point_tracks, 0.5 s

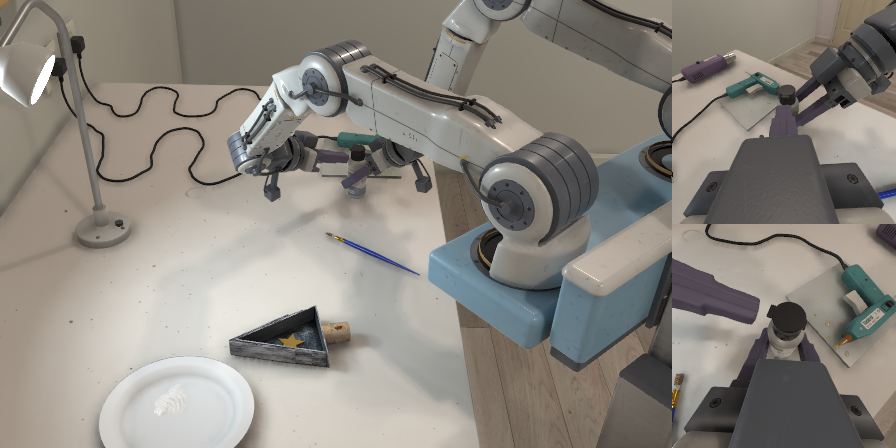R 40 -93 1522, -52 31 79, 68 -41 61, 38. L 10 -130 1464, 65 -2 76, 70 42 -58, 0. Camera 824, 1 -82 -57
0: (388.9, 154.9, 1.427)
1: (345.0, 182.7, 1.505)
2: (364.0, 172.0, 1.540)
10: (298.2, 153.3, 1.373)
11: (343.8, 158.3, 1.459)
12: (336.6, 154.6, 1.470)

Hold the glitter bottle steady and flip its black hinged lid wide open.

0: (388.9, 155.9, 1.428)
1: (351.2, 180.0, 1.517)
2: (357.8, 176.3, 1.530)
10: (303.6, 151.9, 1.378)
11: (348.8, 156.9, 1.464)
12: (341.6, 153.2, 1.475)
